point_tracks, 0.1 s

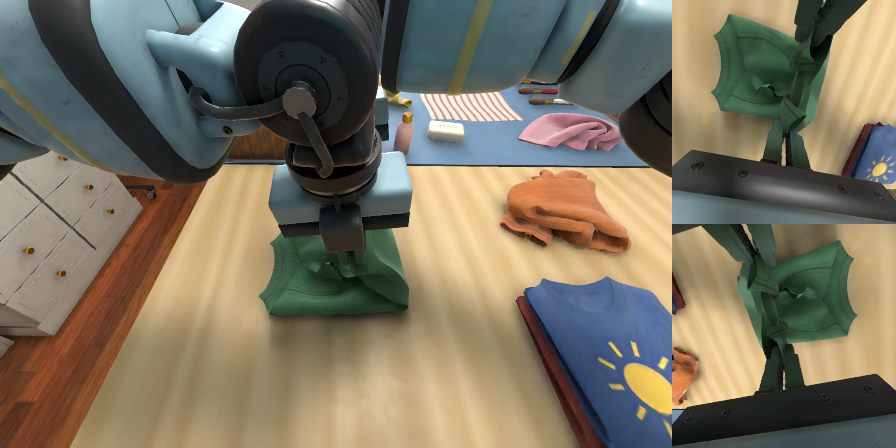R 18 -53 386, 14 73 66, -99 10 11, 5. L 18 33 312, 14 59 80, 99 -9 -10, 7. Base. Camera 1175, 0 -67 -75
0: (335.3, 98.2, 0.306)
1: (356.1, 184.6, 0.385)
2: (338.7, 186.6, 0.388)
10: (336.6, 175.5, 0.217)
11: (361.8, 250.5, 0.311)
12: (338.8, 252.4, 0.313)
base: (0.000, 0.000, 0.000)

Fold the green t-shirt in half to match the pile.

0: (333.0, 99.9, 0.308)
1: (352.6, 185.8, 0.387)
2: (338.7, 187.4, 0.389)
10: (333.8, 177.6, 0.218)
11: (359.8, 251.7, 0.312)
12: (336.8, 253.6, 0.315)
